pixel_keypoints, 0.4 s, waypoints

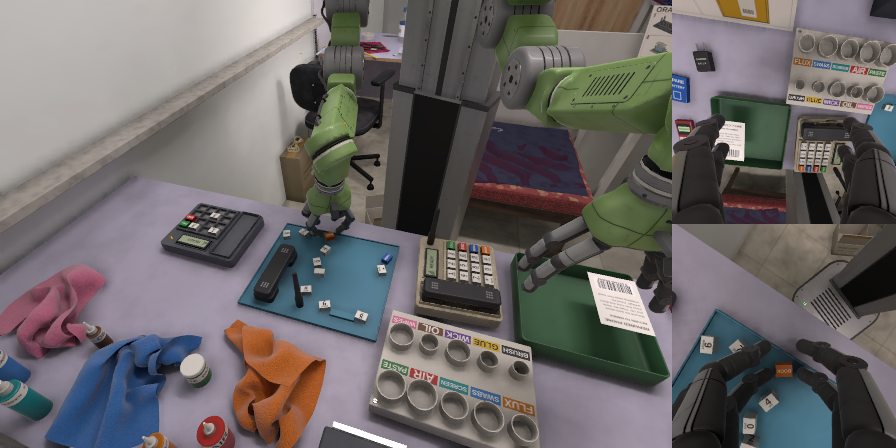R -20 2 798, -4 54 84, 96 -20 18, 27, tips 18 -21 147, 18 22 147, -18 22 146, -18 -21 147. L 334 78 438, 2 74 67, -97 -13 18, 126, tips 18 74 147, 18 -74 147, -18 -74 147, -18 74 147. Base. Camera 579, -3 -74 -68

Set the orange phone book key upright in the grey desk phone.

R492459510485506511497502507t500508500i500491500m500492500r500509500 L804483500 B500500500
